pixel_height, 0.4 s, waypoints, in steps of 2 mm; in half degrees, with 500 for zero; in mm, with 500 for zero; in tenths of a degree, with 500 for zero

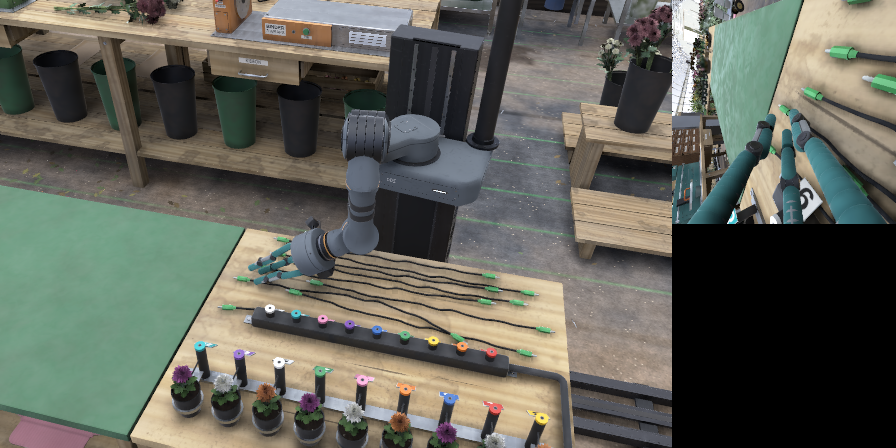R -168 1020 1058, -80 57 17, 45 41 79, 26. Base. Camera 1861, 1 63 78, 100 -2 0

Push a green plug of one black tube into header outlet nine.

R246273413500499500500 B500500500
